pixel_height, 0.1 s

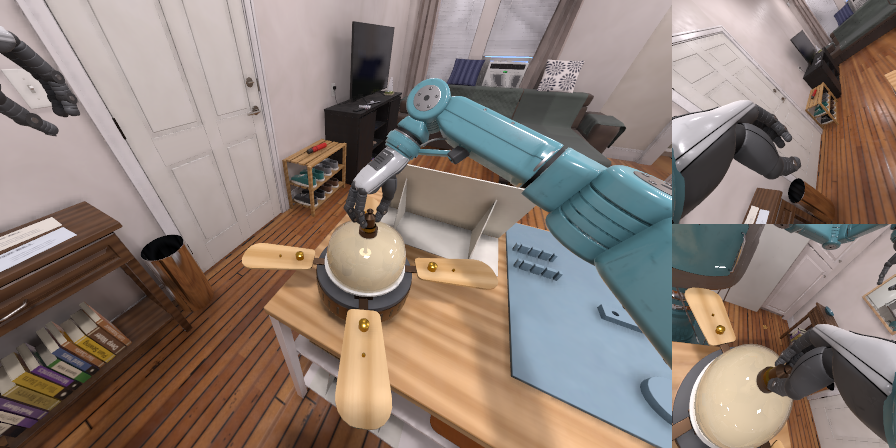R 70 281 365, 0 100 -1, -92 0 -39, 19, tips 16 30 125, 21 64 126, 4 64 126. L -388 78 334, -1 94 34, 5 34 -94, 26, tips 15 -26 124, 21 -68 125, 5 -68 125. Base. Head 0 39. Camera 545, 0 63 78, 100 0 0

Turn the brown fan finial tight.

R369217264500527500483t501513496i500490497m500495498 L054115466500500500499t500500500i500499500m500501500 B500500500 E500500
